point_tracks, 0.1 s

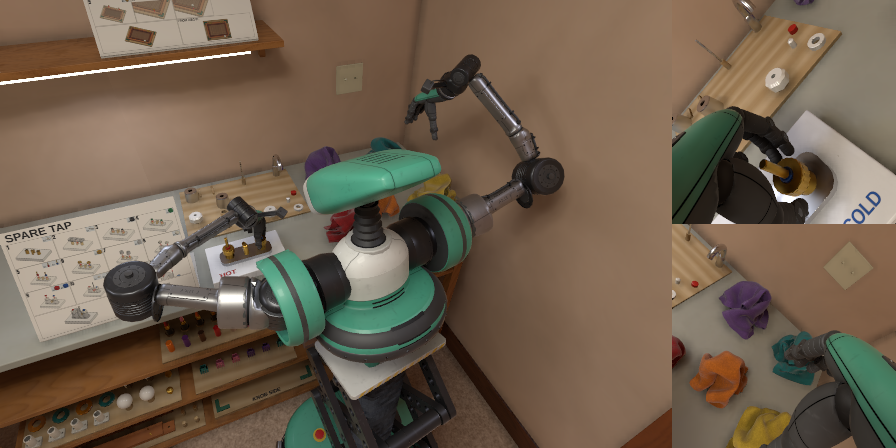R 250 -282 1138, 0 75 66, -51 -56 65, 96, tips 15 -12 123, 21 106 124, 4 106 125, -13 107 122, -28 104 102. L -240 46 1224, 0 76 65, 8 65 -76, 43, tips 15 -18 124, 24 -76 125, 6 -76 126, -10 -41 66, -22 -39 59. Base. Camera 920, 0 -75 -66
0: (426.6, 86.5, 1.059)
1: (433.7, 135.0, 1.100)
2: (407.7, 119.1, 1.175)
3: (0.015, -0.012, 0.123)
4: (0.021, 0.106, 0.124)
5: (0.004, 0.106, 0.125)
6: (-0.013, 0.107, 0.122)
7: (-0.028, 0.104, 0.102)
10: (253.8, 207.8, 1.146)
11: (258.4, 244.6, 1.200)
12: (259.7, 231.1, 1.248)
13: (0.015, -0.018, 0.124)
14: (0.024, -0.076, 0.125)
15: (0.006, -0.076, 0.126)
16: (-0.010, -0.041, 0.066)
17: (-0.022, -0.039, 0.059)
base: (0.000, 0.000, 0.000)

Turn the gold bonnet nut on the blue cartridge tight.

0: (426.6, 86.5, 1.059)
1: (433.6, 135.0, 1.100)
2: (407.7, 119.1, 1.175)
10: (254.4, 207.9, 1.147)
11: (263.6, 243.5, 1.205)
12: (255.2, 232.1, 1.245)
13: (0.015, -0.017, 0.124)
17: (-0.021, -0.039, 0.058)
